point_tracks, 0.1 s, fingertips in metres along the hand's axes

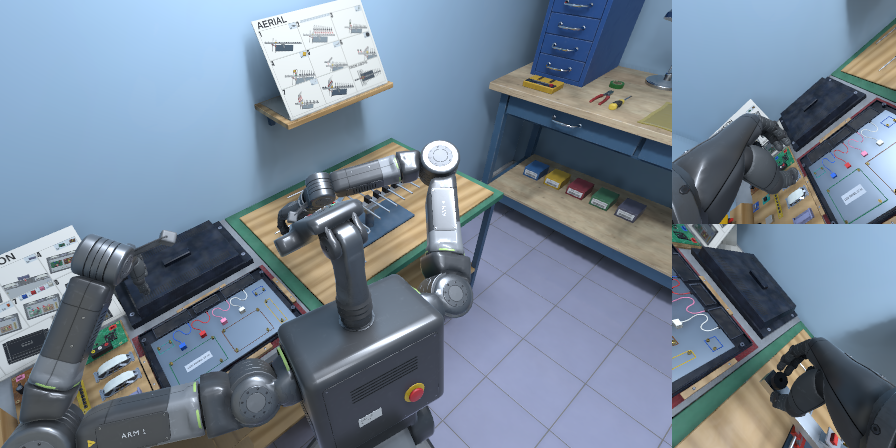R -124 34 1154, 6 75 66, -84 -31 44, 32, tips 15 23 124, 24 70 125, 7 70 125, -10 39 64, -22 40 57. L -418 124 834, 1 69 72, 54 60 -59, 35, tips 15 -22 124, 23 -72 125, 6 -72 125, -10 -40 66, -21 -39 60. Base. Camera 1739, -6 -75 -66
0: (287.7, 203.0, 1.075)
1: (300.5, 237.4, 1.142)
2: (286.6, 231.7, 1.165)
3 thumb: (0.015, 0.023, 0.124)
4 index: (0.024, 0.070, 0.125)
5 middle: (0.007, 0.070, 0.125)
6 ring: (-0.010, 0.039, 0.064)
7 little: (-0.022, 0.040, 0.057)
10: (118.3, 244.1, 0.747)
11: (144.5, 289.4, 0.818)
12: (138.4, 272.0, 0.850)
13 thumb: (0.015, -0.022, 0.124)
14 index: (0.023, -0.072, 0.125)
15 middle: (0.006, -0.072, 0.125)
16 ring: (-0.010, -0.040, 0.066)
17 little: (-0.021, -0.039, 0.060)
base: (0.000, 0.000, 0.000)

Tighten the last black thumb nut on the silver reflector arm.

0: (287.2, 203.0, 1.074)
1: (299.8, 235.0, 1.149)
2: (286.4, 234.0, 1.157)
3 thumb: (0.015, 0.029, 0.124)
4 index: (0.024, 0.063, 0.125)
5 middle: (0.007, 0.065, 0.125)
6 ring: (-0.010, 0.040, 0.066)
7 little: (-0.021, 0.039, 0.059)
10: (117.7, 244.3, 0.747)
11: (144.1, 289.6, 0.817)
12: (137.9, 272.0, 0.849)
15 middle: (0.006, -0.071, 0.125)
